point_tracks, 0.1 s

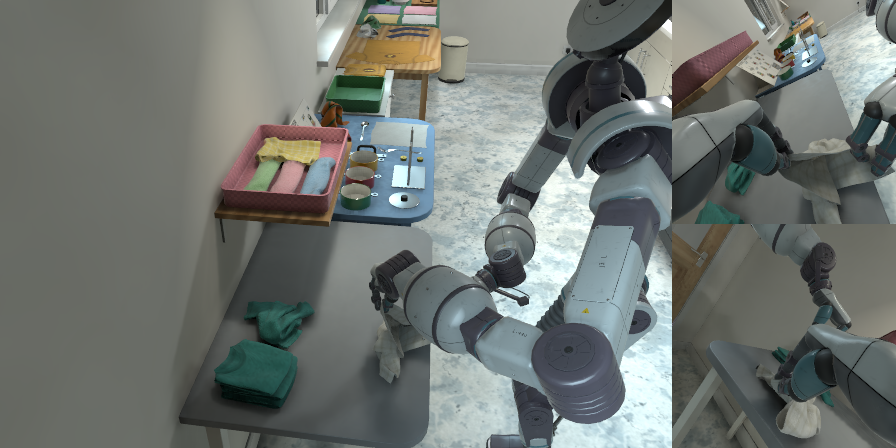R 266 275 1495, -53 81 24, -72 -29 -63, 0, tips 19 50 153, 31 63 155, 4 60 154. L 127 204 1457, -2 77 64, 24 62 -75, 0, tips 19 -52 153, 31 -63 155, 4 -62 155. Base. Camera 1892, -1 -83 -56
0: (463.6, 292.3, 1.466)
1: (439.0, 328.8, 1.502)
2: (434.3, 327.5, 1.489)
3: (0.019, 0.050, 0.153)
4: (0.031, 0.063, 0.155)
5: (0.004, 0.060, 0.154)
10: (388.3, 269.0, 1.381)
11: (385.9, 305.8, 1.450)
12: (383.5, 300.1, 1.465)
13: (0.019, -0.052, 0.153)
14: (0.031, -0.063, 0.155)
15: (0.004, -0.062, 0.155)
base: (0.000, 0.000, 0.000)

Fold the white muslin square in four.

0: (463.0, 291.4, 1.466)
1: (439.1, 328.4, 1.501)
2: (434.4, 327.2, 1.488)
3: (0.025, 0.082, 0.139)
4: (0.028, 0.040, 0.145)
5: (0.007, 0.050, 0.148)
10: (388.0, 268.6, 1.381)
11: (385.7, 305.5, 1.450)
12: (383.4, 299.9, 1.465)
13: (0.025, -0.085, 0.138)
14: (0.028, -0.041, 0.145)
15: (0.007, -0.050, 0.149)
